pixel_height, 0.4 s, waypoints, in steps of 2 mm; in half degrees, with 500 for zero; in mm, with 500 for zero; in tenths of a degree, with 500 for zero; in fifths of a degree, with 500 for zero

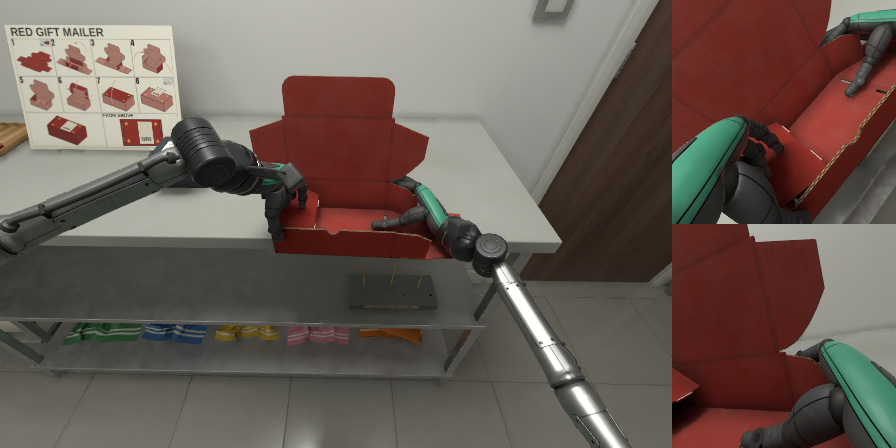R 98 419 491, -83 43 35, 12 -48 87, 82, tips 31 2 125, 21 97 127, 4 101 126, -13 101 122, -28 101 104. L -81 376 407, 8 100 2, -40 5 -91, 46, tips 16 -6 124, 15 -89 125, 7 -44 72, -10 -41 64, -21 -39 58. Base. Head 0 38. Camera 1323, 0 69 72, 100 0 0

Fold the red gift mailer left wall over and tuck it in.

R381213443502499495514t457464480i500503498m500500500r500500500l500500500 L282219471495528508503t500502500i500500501m500500501r500500502l500500501 B500500500
